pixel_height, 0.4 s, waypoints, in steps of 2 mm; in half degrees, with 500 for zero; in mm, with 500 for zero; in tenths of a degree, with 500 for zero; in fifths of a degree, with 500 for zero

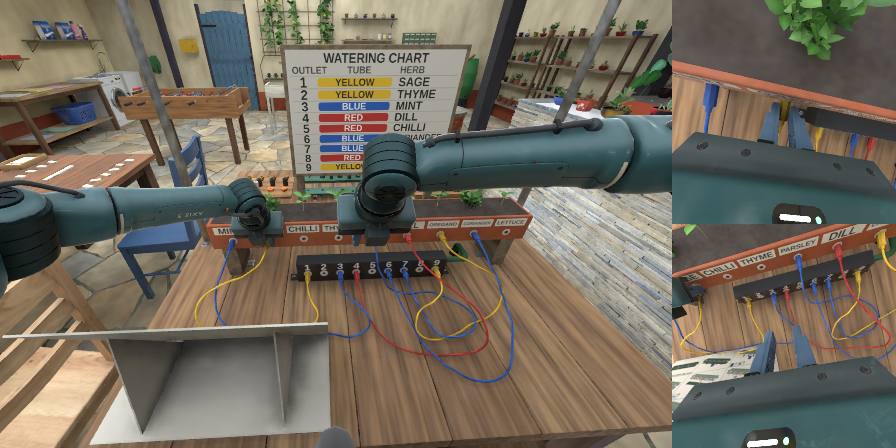R 55 303 383, -3 87 49, 100 0 5, 24. L -181 437 540, -3 89 46, 100 1 5, 13. Base. Head 0 35. Camera 580, 0 57 82, 100 0 0

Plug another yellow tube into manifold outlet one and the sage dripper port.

R365238137499500500500 L266240072506500499487 B501500499
